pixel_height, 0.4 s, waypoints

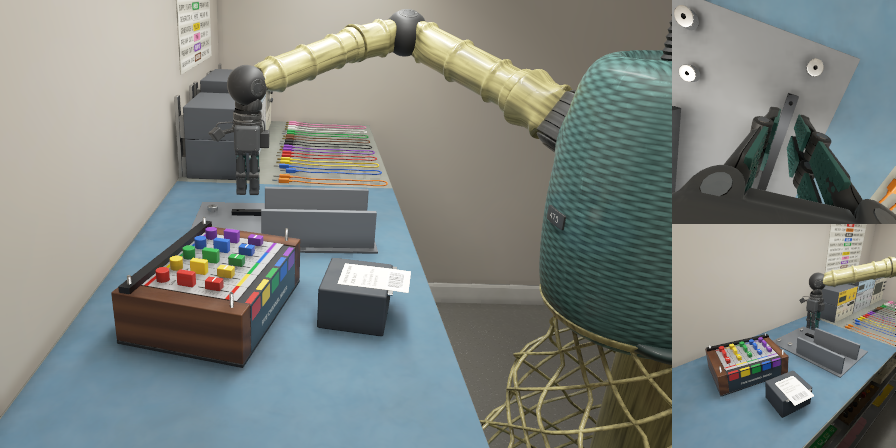R -188 430 1268, -1 100 0, -8 0 100, 22. Base. Camera 511, 2 38 93, 100 -4 0

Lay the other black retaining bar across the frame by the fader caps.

R248196050500501500500 B500500500
